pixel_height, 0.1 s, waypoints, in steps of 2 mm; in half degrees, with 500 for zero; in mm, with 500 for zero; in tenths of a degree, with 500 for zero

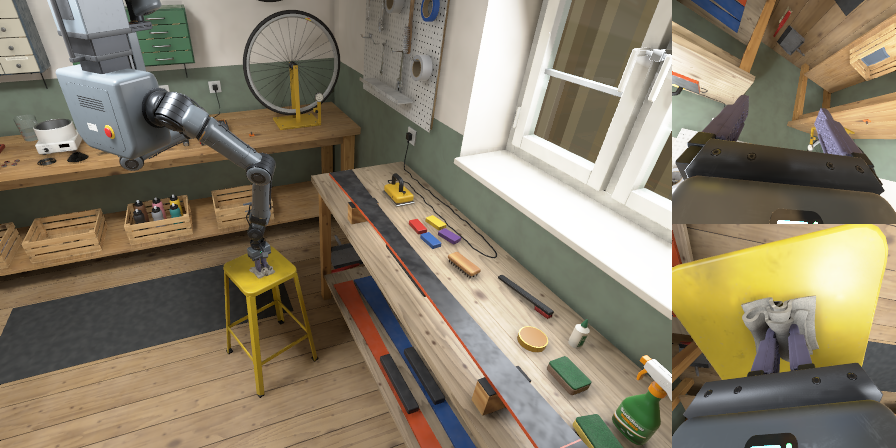R -350 1201 1431, 0 100 0, -77 0 -63, 18. L -500 743 1814, 49 77 42, -71 7 70, 94. Base. Camera 1877, 0 56 83, 100 0 0

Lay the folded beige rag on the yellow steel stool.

R261267336500500500540 L232142567 B500500500
